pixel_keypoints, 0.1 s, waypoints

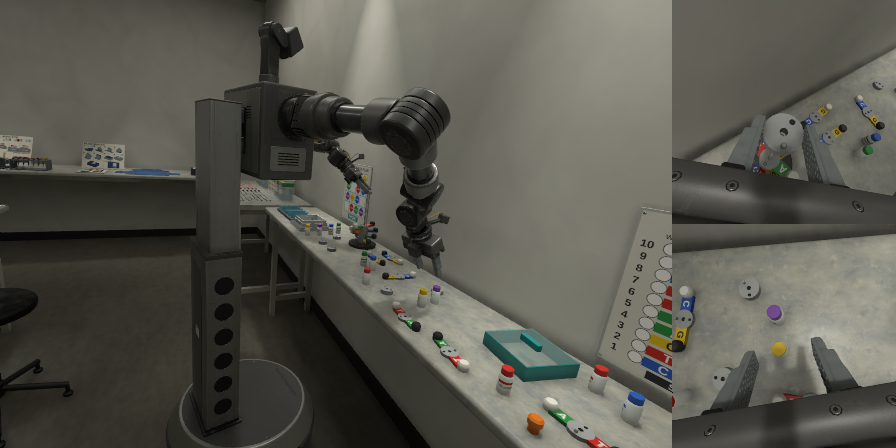R 273 130 980, 33 80 50, 58 25 -77, 58. L 145 -158 1539, 66 74 -8, -33 20 -92, 40. Base. Camera 467, 9 -97 -24

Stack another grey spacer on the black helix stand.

R583517500 L513421501529451505532449497
